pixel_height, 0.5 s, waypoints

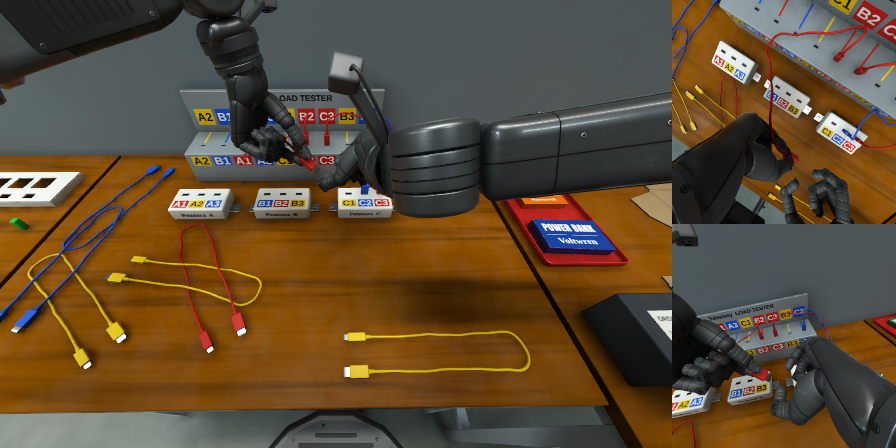R -10 256 326, -64 71 29, 42 0 91, 15, tips 17 26 107, 17 68 108, 7 43 74, -10 40 66, -21 39 59. L -58 237 345, 71 67 -24, 63 -75 -21, 0, tips 15 -37 124, 16 -56 126, 7 -45 63, -10 -42 56, -22 -42 51. Base. Head 0 36. Camera 423, 0 76 64, 100 0 0

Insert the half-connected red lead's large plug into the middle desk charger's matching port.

R340168172500494500501t499499500i500500500m500500500r500500500l500500500 L280099263534545523500t501487495i502513495m500500500r500501501l500500500 B500500500 E499500
